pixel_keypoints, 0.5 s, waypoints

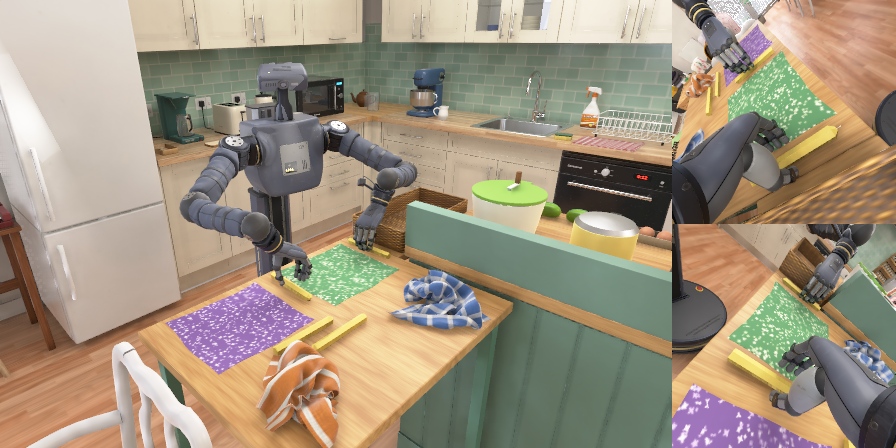R -131 153 1273, 1 92 40, 74 -27 61, 38, tips 15 20 124, 21 73 125, 4 73 125, -13 74 122, -28 76 109. L 103 63 1493, 9 88 47, 70 -39 60, 38, tips 15 -20 124, 21 -73 126, 4 -74 125, -13 -74 122, -28 -75 110. Base. Camera 679, -2 -92 -40

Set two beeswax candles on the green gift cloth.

R451535509444597506462584510t500500500i500500500m500500500r500500500l500500500 L527480501536521503523534499t500500500i500500500m500500500r500500500l500501500
